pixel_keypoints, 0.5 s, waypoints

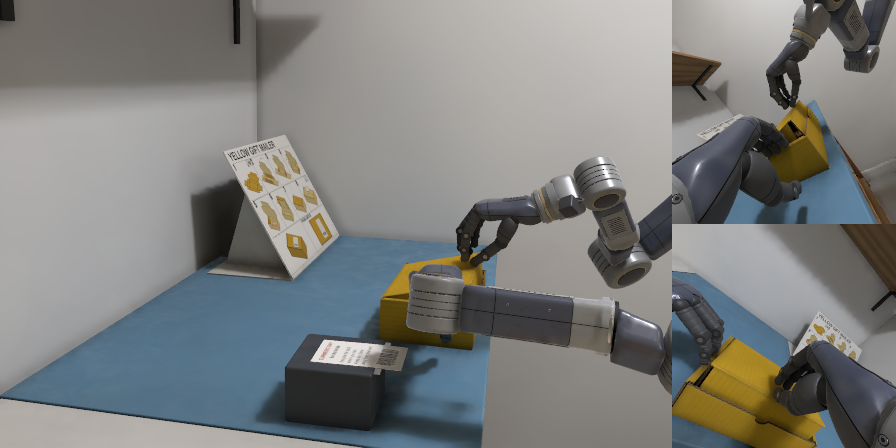R 231 56 1216, -43 84 33, -84 -50 19, 2, tips 15 39 124, 21 56 125, 4 56 126, -12 56 121, -28 54 109. L 170 143 1100, 10 64 76, -12 77 -63, 49, tips 15 -14 124, 21 -80 126, 4 -78 125, -13 -80 122, -27 -82 109. Base. Camera 1253, 1 -98 -21

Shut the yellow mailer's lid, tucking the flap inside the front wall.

R669455500639549500629541500t503529487i499482493m501488496r500495500l500499500 L610568500608668499609607502t500500499i500500500m500497500r500500500l500500500 B500500500
